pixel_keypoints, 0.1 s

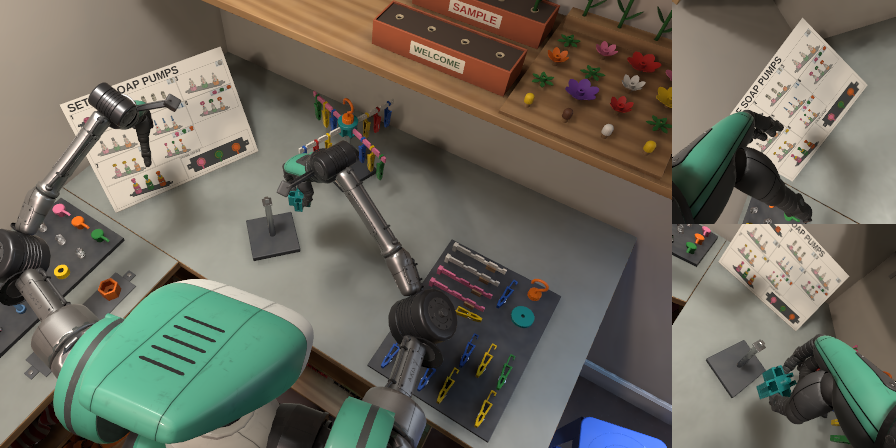R -78 -62 1217, 0 59 81, -61 -64 47, 14, tips 15 28 124, 16 69 125, 6 45 63, -10 43 56, -22 42 51. L -412 -179 1216, -3 61 79, 20 78 -59, 96, tips 15 12 123, 21 -106 124, 4 -106 125, -13 -107 122, -28 -104 102. Base. Camera 1181, 0 -58 -82

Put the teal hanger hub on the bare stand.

R436380503444440506437433499t501514496i501487497m500500500r500499500l501499500 L288304509306395510303341508 B500500500
